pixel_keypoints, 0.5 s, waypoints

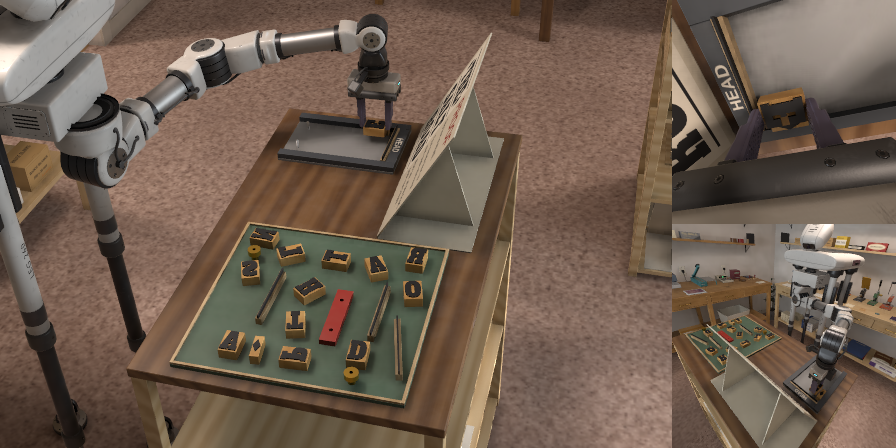R 90 -232 2205, 6 79 61, -96 -13 26, 49. Base. Camera 1226, -5 -79 -61

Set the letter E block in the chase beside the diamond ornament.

R537287505551357506526354505 B499500500
